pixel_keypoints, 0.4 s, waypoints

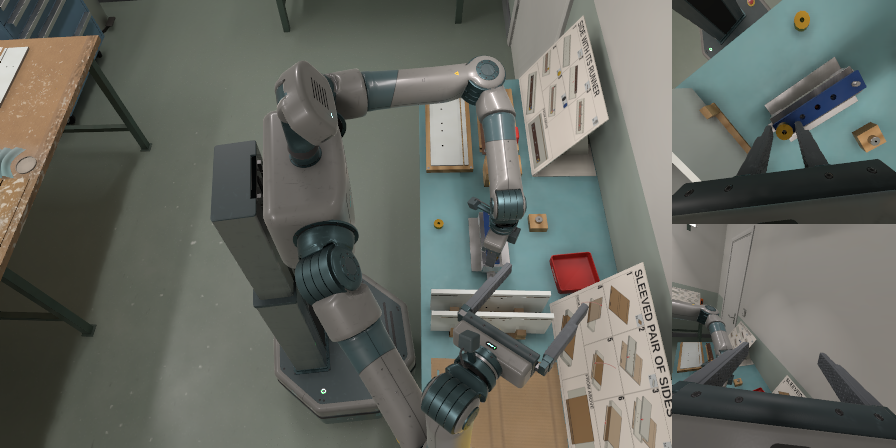R 351 114 918, 69 -60 40, 70 43 -56, 128. L 438 87 1497, 12 51 85, 50 -77 39, 41. Base. Camera 2300, -12 -51 -85

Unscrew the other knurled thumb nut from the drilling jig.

R664671500665567500745633500 L661513500659543493652547507 B500500500
